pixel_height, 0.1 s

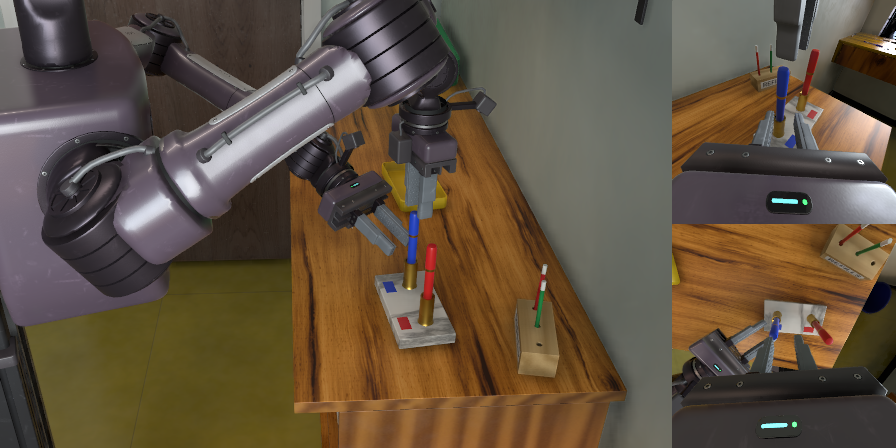R 123 563 963, 1 100 0, 36 -1 -93, 29. L 97 650 995, 65 37 -67, -72 0 -69, 28. Base. Camera 740, 0 53 85, 100 -1 0

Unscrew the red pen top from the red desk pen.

R426212186501496500500 L387249090500483500500 B500500500
